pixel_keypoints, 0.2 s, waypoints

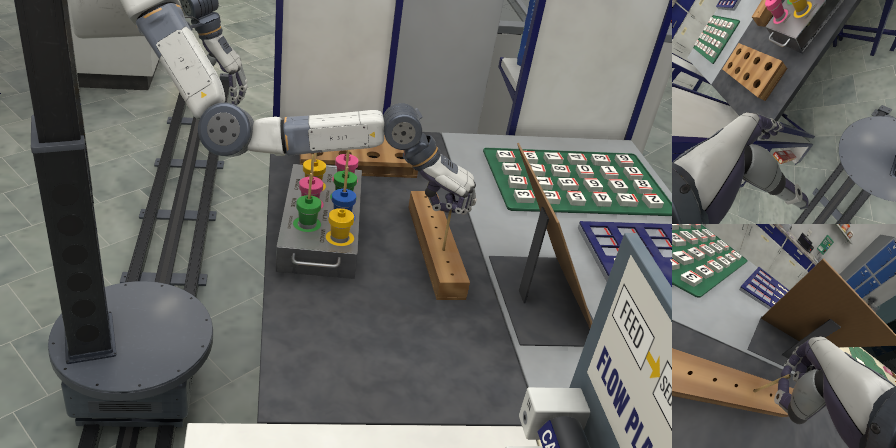R 228 -19 1487, 1 83 56, 99 7 -11, 0, tips 18 38 106, 19 53 108, 6 44 71, -10 40 63, -21 39 57. L -303 -336 1890, -34 71 61, -89 -46 3, 96, tips 15 12 123, 21 -106 124, 4 -106 125, -13 -107 122, -28 -104 102. Base. Camera 953, 7 -82 -57

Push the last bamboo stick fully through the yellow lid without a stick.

R623363475611446477625447477t503515490i504483488m500500495r500500496l500501496 L391239500359285500400315500 B500500500
